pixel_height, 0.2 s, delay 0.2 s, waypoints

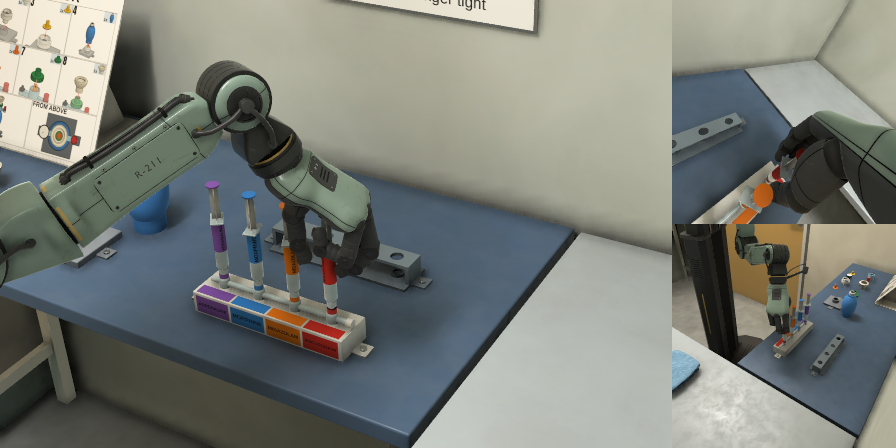R -56 766 1171, -16 97 16, 98 18 -11, 30, tips 19 32 149, 31 81 150, 8 81 150, -13 49 79. Base. Camera 903, -3 52 85, 100 5 0

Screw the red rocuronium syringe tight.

R325255136500438500501t500500500i500500500m500500500r500500499 B500500500
